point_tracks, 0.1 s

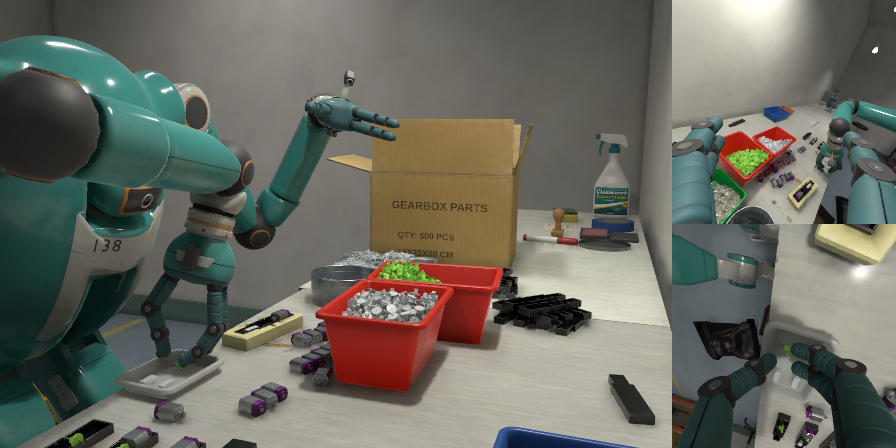R -199 156 834, -25 97 -2, 96 25 -11, 15, tips 0 -17 145, 12 16 147, -12 15 147. L 27 -180 1139, 21 22 -95, -94 -23 -26, 126, tips 0 75 145, 12 -74 147, -12 -74 147. Camera 316, 0 -99 -16
0: (200.5, 254.9, 0.836)
1: (163.3, 344.1, 0.836)
2: (189.4, 351.6, 0.832)
3: (0.000, -0.017, 0.145)
4: (0.012, 0.016, 0.147)
5: (-0.012, 0.015, 0.147)
10: (335.8, 113.1, 1.253)
11: (310.3, 105.9, 1.120)
12: (389.9, 129.0, 1.158)
13: (0.000, 0.075, 0.145)
14: (0.012, -0.074, 0.147)
15: (-0.012, -0.074, 0.147)

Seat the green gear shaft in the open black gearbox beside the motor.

0: (200.2, 254.5, 0.834)
1: (162.9, 343.9, 0.834)
2: (189.0, 351.3, 0.830)
3: (0.000, -0.016, 0.145)
4: (0.012, 0.016, 0.146)
